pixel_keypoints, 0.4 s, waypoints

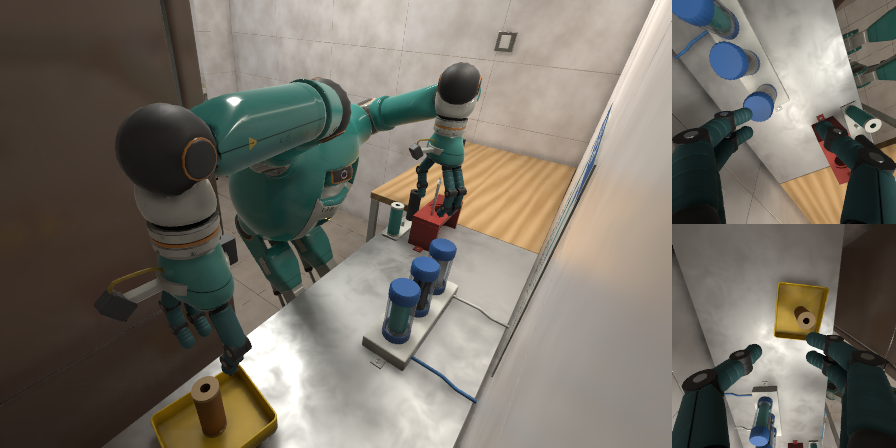R -145 142 387, -5 85 52, -78 -36 51, 49, tips 0 -33 145, 12 32 146, -12 33 146. L 212 -52 722, -4 85 52, -36 -50 79, 70, tips 0 45 145, 12 -42 147, -12 -43 147. Base. Camera 565, 5 -85 -52

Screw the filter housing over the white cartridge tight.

R358559500395708497358657503t500500500i500500500m500501500 L590357537567424535592450533t500500500i500500500m500500500 B499500500
